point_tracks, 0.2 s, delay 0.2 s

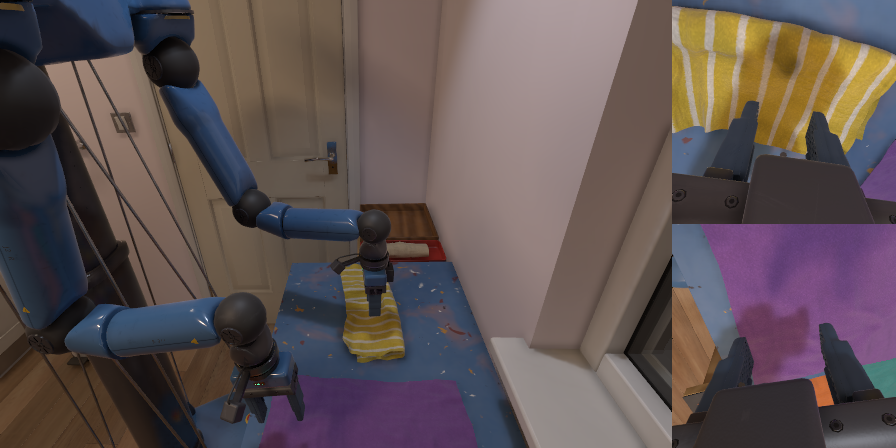R -99 332 624, 19 86 47, 98 -14 -15, 60. L 94 201 882, 5 87 49, 1 49 -87, 44. Base. Camera 1504, -5 -87 -48
0: (260.0, 364.1, 0.568)
1: (258.1, 411.0, 0.630)
2: (301.4, 408.3, 0.619)
10: (372.7, 263.9, 0.824)
11: (373.9, 311.9, 0.854)
12: (371.2, 294.4, 0.910)
base: (0.000, 0.000, 0.000)

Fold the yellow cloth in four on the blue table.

0: (260.0, 364.4, 0.568)
1: (258.1, 411.3, 0.630)
2: (301.4, 408.6, 0.618)
10: (372.2, 272.7, 0.802)
11: (373.4, 321.1, 0.834)
12: (370.7, 302.3, 0.890)
